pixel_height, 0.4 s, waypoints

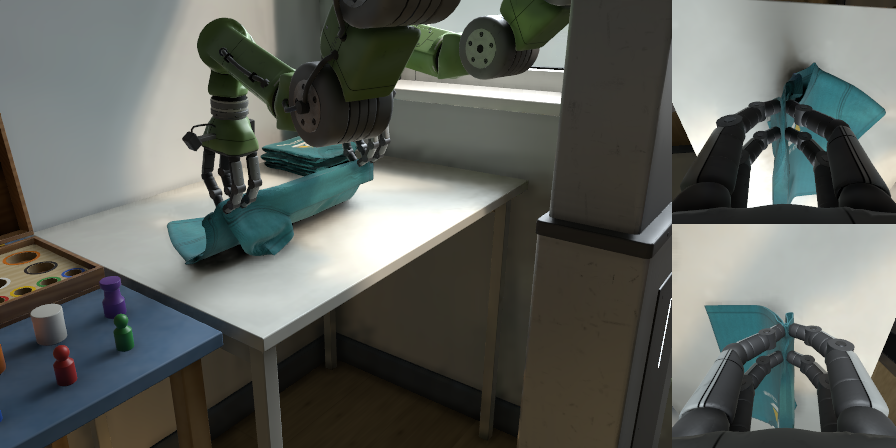R 48 335 1268, -8 100 6, 76 10 -64, 1, tips 18 -4 147, 18 12 147, -18 10 147, -18 -7 148. L -187 334 992, -8 99 7, -76 -10 64, 1, tips 19 6 146, 18 -10 147, -18 -10 147, -18 7 147. Base. Camera 455, -1 36 93, 100 3 0

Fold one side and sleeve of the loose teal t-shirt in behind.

R371169095498500498499t500535474i500452463m500452461r500548459 L241217096497500497499t500467476i500547462m500548461r500454461 B500501500
